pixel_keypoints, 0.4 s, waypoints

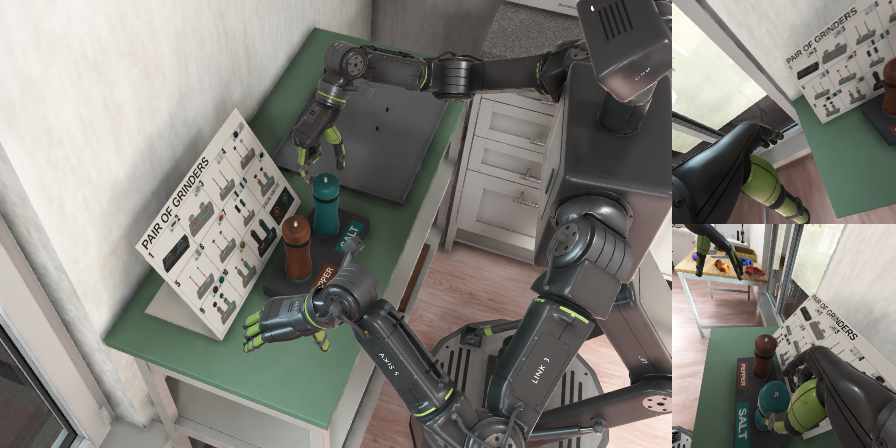R -25 -105 1472, 20 82 53, -85 42 -33, 39, tips 15 9 124, 15 82 125, 6 45 63, -10 43 56, -22 42 51. L -76 187 1204, 0 62 79, 97 18 -15, 96, tips 15 12 123, 21 -106 124, 4 -106 125, -13 -107 122, -28 -104 102. Base. Camera 2085, 0 -62 -78

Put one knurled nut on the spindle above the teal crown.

R473336496500407497472426495t500497500i500505500m500499510r500499507l500498505 L449610500487679500419658500 B500501500
